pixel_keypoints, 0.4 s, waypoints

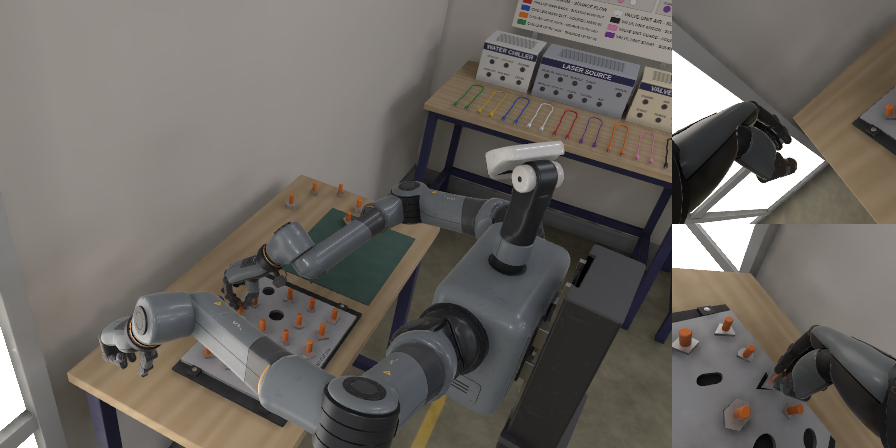R -221 183 1390, -11 80 59, -98 -17 5, 3, tips 17 36 123, 24 55 125, 6 56 124, -14 43 57. L -357 248 1068, -11 81 58, 82 40 -41, 23, tips 17 -27 124, 25 -66 125, 6 -66 124, -13 -40 66. Base. Camera 1043, 10 -81 -58

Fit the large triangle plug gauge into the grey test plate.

R405558501408618501400616501t501510497i499494498m500495498r500500500 L294633499t500500500i500500501m500500501r500500500 B500500500
